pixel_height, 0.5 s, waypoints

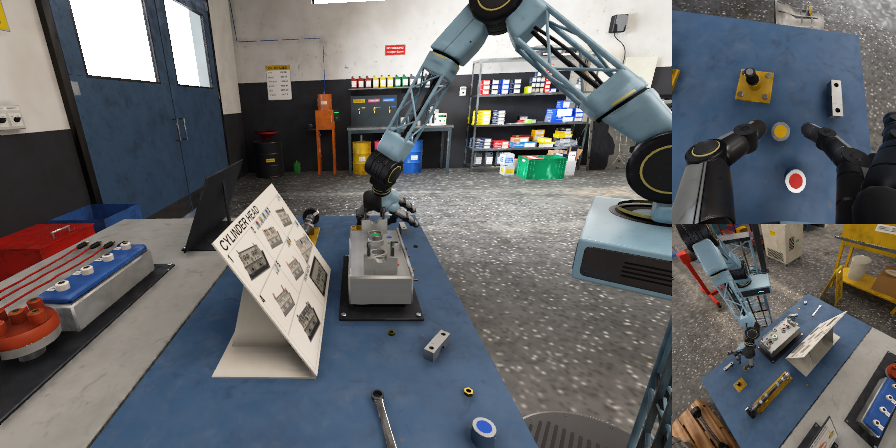R 136 398 1147, 2 79 61, 100 -3 0, 46, tips 0 -36 176, 30 124 157, 0 34 178, -30 124 157. Base. Camera 465, -1 33 94, 100 3 0

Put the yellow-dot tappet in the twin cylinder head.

R377230032500500500499i500499500m500500500r500499500 B500500500
